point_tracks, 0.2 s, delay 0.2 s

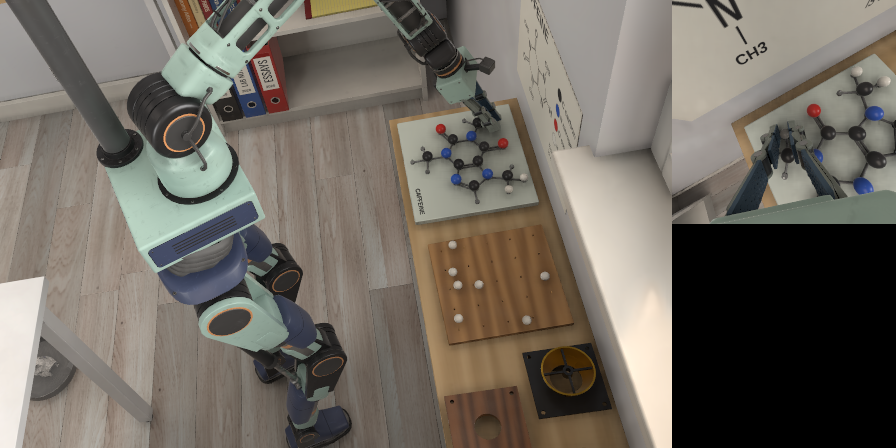R 341 -229 1583, 60 51 62, -17 84 -52, 16. Base. Camera 1260, -16 -56 -81
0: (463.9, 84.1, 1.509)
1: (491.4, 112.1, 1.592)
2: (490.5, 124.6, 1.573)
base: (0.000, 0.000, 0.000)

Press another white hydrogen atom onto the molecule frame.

0: (464.3, 84.3, 1.510)
1: (490.8, 115.6, 1.589)
2: (490.3, 122.5, 1.579)
